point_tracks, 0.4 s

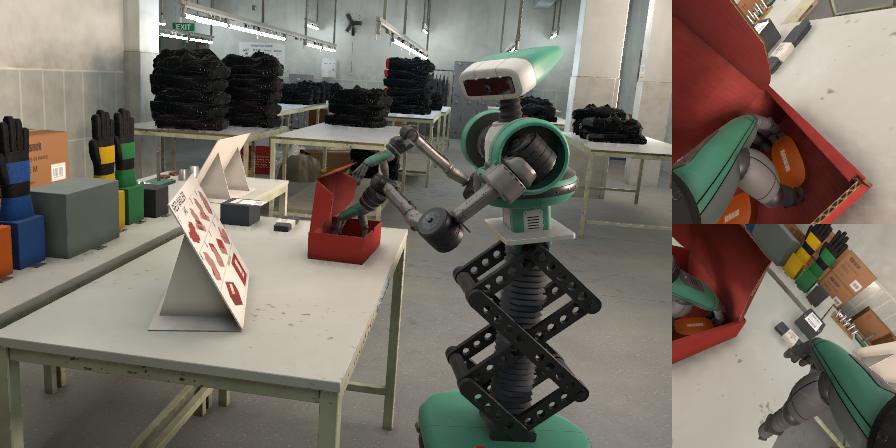R 123 -126 2312, -13 97 20, -98 -10 -14, 96, tips 15 -11 123, 21 103 125, 4 105 126, -13 105 122, -27 99 105. L 48 54 2141, -6 98 21, 89 15 -44, 74, tips 15 -3 124, 21 -92 125, 4 -92 125, -13 -85 122, -28 -86 110. Base. Camera 1305, 5 -98 -21
0: (375.7, 151.5, 2.288)
1: (387.2, 188.1, 2.321)
2: (354.2, 184.4, 2.304)
3: (0.015, -0.011, 0.123)
4: (0.021, 0.103, 0.125)
5: (0.004, 0.105, 0.126)
6: (-0.013, 0.105, 0.122)
7: (-0.027, 0.099, 0.105)
10: (352.3, 202.9, 2.116)
11: (363.4, 242.4, 2.120)
12: (336.9, 237.8, 2.162)
13: (0.015, -0.003, 0.124)
14: (0.021, -0.092, 0.125)
15: (0.004, -0.092, 0.125)
16: (-0.013, -0.085, 0.122)
17: (-0.028, -0.086, 0.110)
base: (0.000, 0.000, 0.000)

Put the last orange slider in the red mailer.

0: (346.2, 153.6, 2.330)
1: (358.0, 189.3, 2.356)
2: (327.3, 186.2, 2.356)
3: (0.015, -0.005, 0.125)
4: (0.021, 0.099, 0.126)
5: (0.004, 0.099, 0.125)
6: (-0.012, 0.100, 0.122)
7: (-0.028, 0.099, 0.105)
10: (352.2, 196.5, 2.112)
11: (364.3, 236.1, 2.114)
12: (336.3, 231.7, 2.158)
13: (0.014, 0.000, 0.124)
14: (0.021, -0.094, 0.125)
15: (0.004, -0.095, 0.125)
16: (-0.013, -0.088, 0.122)
17: (-0.028, -0.089, 0.109)
